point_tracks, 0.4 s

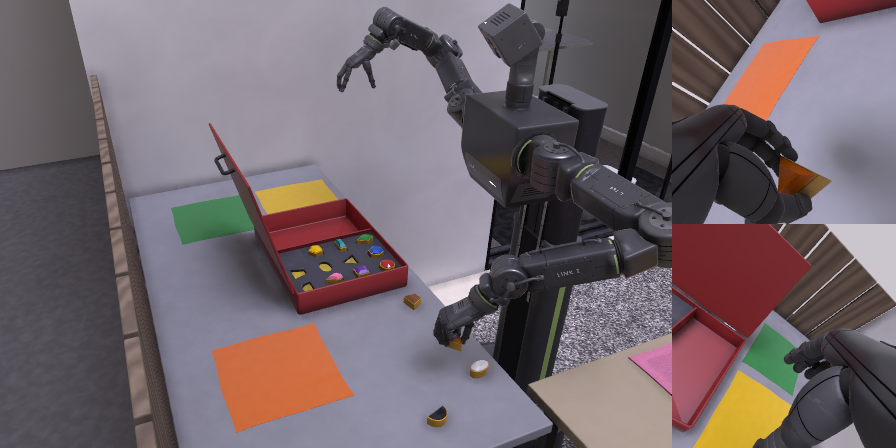R 64 -409 1708, 2 86 51, -96 15 -22, 81, tips 13 -10 103, 18 89 104, 3 89 105, -11 90 102, -24 88 86. L 249 248 1232, 3 87 50, 100 1 -7, 24, tips 13 -17 104, 21 -57 105, 5 -51 106, -8 -34 48, -18 -34 44. Base. Camera 951, -2 -86 -51
0: (356.6, 44.8, 1.648)
1: (372.6, 84.1, 1.720)
2: (340.4, 87.5, 1.697)
3: (0.013, -0.010, 0.103)
4: (0.018, 0.089, 0.104)
5: (0.003, 0.089, 0.105)
6: (-0.011, 0.090, 0.102)
7: (-0.024, 0.088, 0.086)
10: (455.2, 293.5, 1.172)
11: (461.4, 338.6, 1.231)
12: (440.5, 338.1, 1.234)
13: (0.013, -0.017, 0.104)
14: (0.021, -0.057, 0.105)
15: (0.005, -0.051, 0.106)
16: (-0.008, -0.034, 0.048)
17: (-0.018, -0.034, 0.044)
base: (0.000, 0.000, 0.000)

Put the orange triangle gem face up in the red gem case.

0: (356.6, 44.7, 1.647)
1: (372.6, 84.1, 1.719)
2: (340.4, 87.5, 1.697)
10: (426.3, 258.7, 1.236)
11: (429.7, 302.5, 1.297)
12: (416.7, 303.1, 1.296)
13: (0.013, -0.032, 0.101)
14: (0.019, -0.051, 0.103)
15: (0.005, -0.044, 0.103)
